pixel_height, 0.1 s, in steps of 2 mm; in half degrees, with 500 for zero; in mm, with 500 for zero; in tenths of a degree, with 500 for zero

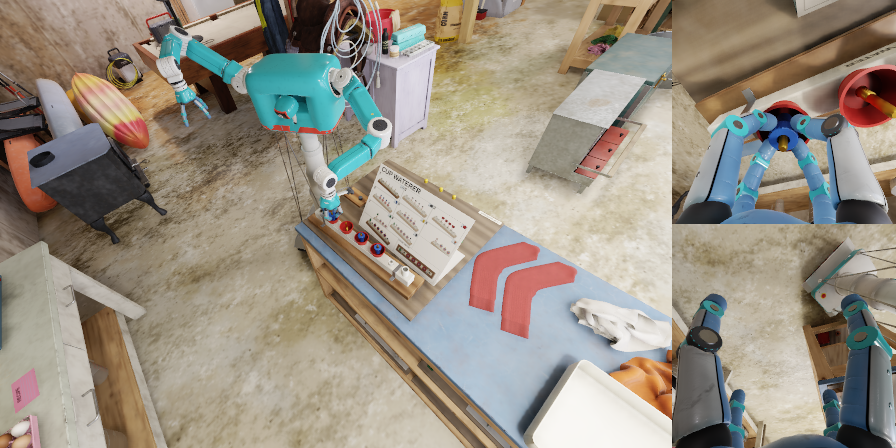R -739 613 1201, 1 100 -2, 94 -1 -34, 126, tips 0 -73 123, 72 0 123, 0 72 123, -72 0 123. L -141 901 771, -3 100 2, 90 4 -42, 23, tips 0 18 123, 18 0 123, 0 -19 123, -18 0 124. Base. Camera 1849, -11 78 62, 99 14 0

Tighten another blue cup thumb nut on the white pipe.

R196114618t500500500i500500500m500500500r500500500 L331213474500551500483t500489494i483500491m500518490r516500491 B500500500
